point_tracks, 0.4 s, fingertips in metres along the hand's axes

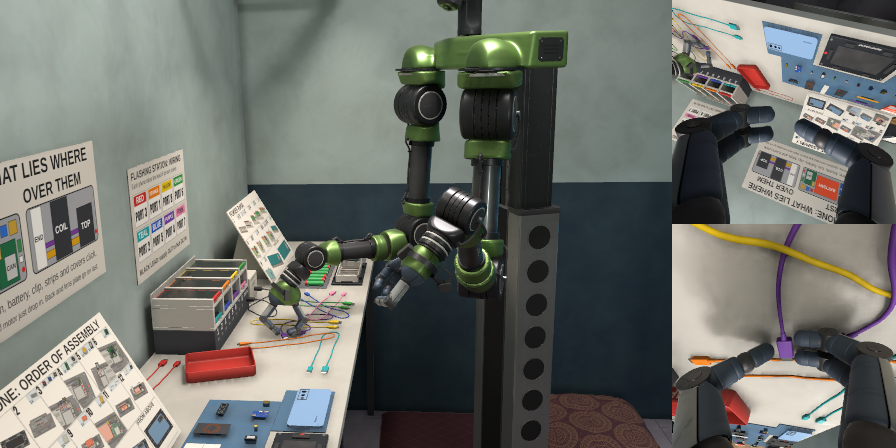R -147 312 1905, -3 100 0, 97 3 24, 19, tips 0 -18 129, 12 18 131, -12 18 131. L 81 145 1330, -64 61 47, -17 47 -86, 20, tips 0 19 129, 12 -17 130, -12 -17 130. Base. Camera 735, -3 -97 -23
0: (283.9, 291.6, 1.905)
1: (275.7, 334.3, 1.901)
2: (289.4, 334.2, 1.910)
3 thumb: (0.000, -0.018, 0.129)
4 index: (0.012, 0.018, 0.131)
5 middle: (-0.012, 0.018, 0.131)
10: (419.3, 261.2, 1.274)
11: (375.1, 302.7, 1.312)
12: (377.6, 291.2, 1.347)
13 thumb: (0.000, 0.019, 0.129)
14 index: (0.012, -0.017, 0.130)
15 middle: (-0.012, -0.017, 0.130)
base: (0.000, 0.000, 0.000)

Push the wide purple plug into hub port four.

0: (283.5, 291.8, 1.905)
1: (278.0, 334.5, 1.903)
2: (286.6, 334.4, 1.908)
3 thumb: (0.000, -0.011, 0.129)
4 index: (0.012, 0.010, 0.130)
5 middle: (-0.012, 0.010, 0.131)
10: (419.1, 261.2, 1.274)
11: (374.9, 302.7, 1.312)
12: (377.4, 291.1, 1.347)
